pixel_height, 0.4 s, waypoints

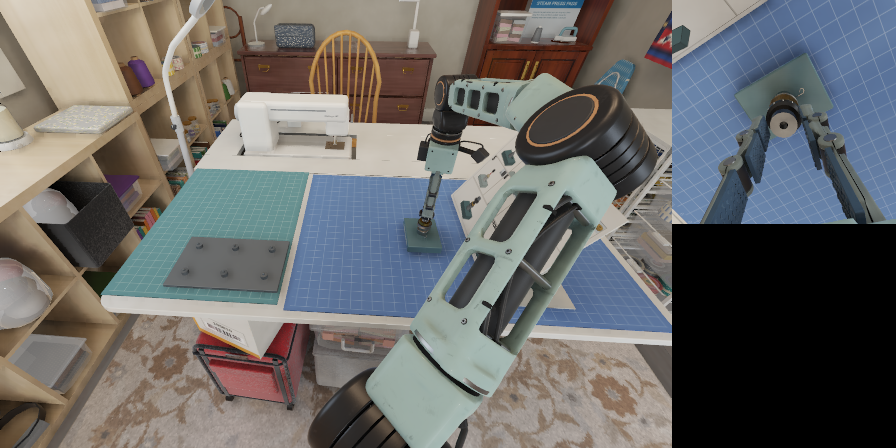R 241 491 632, 1 100 0, -31 1 -95, 36. Base. Camera 616, 0 66 75, 100 0 0

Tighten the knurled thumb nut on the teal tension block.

R428204125499403500500 B500500500
